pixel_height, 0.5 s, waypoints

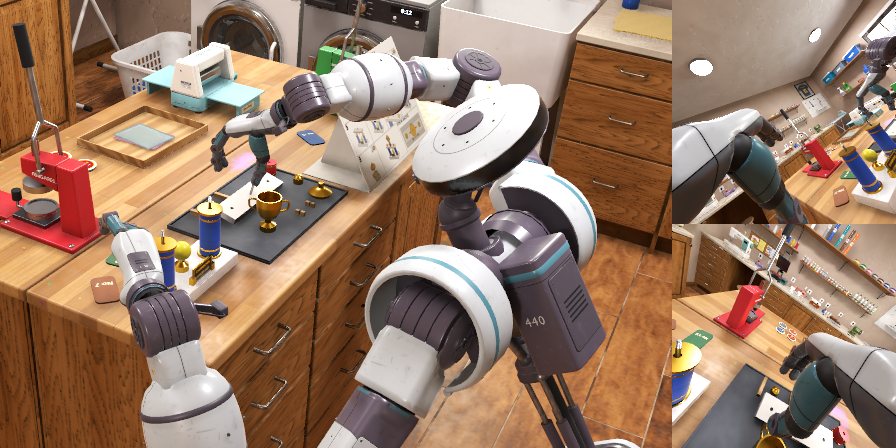R -142 930 1793, -13 99 7, -89 -14 44, 69, tips 21 13 153, 33 103 155, 9 103 155. L -286 858 1271, -38 66 65, 33 76 -57, 119, tips 21 14 152, 30 -130 154, 6 -130 154. Base. Camera 1081, 4 51 86, 100 -8 0

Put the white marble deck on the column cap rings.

R252170098505501510501t500500500i500500500m500500500 L124267222500500500500i500500500m500500500 B500500500
